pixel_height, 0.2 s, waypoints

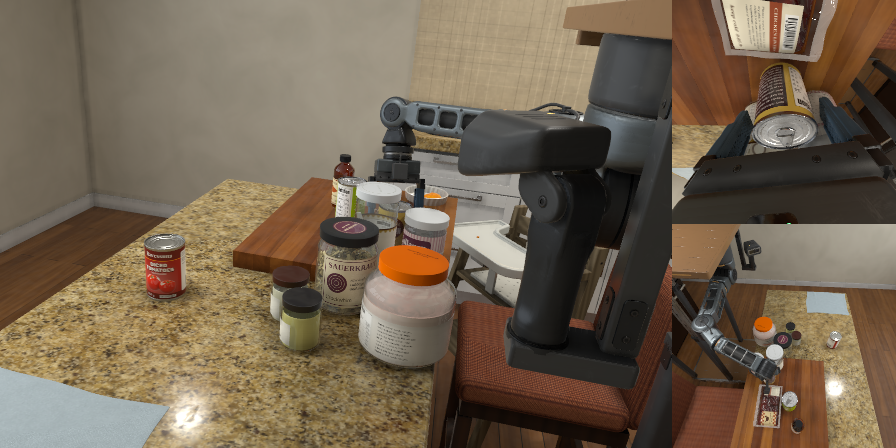R 163 423 1155, 2 95 -32, 100 -1 5, 94. Camera 548, 3 37 93, 100 -8 0

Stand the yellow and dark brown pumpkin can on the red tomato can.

R393221112500500500491
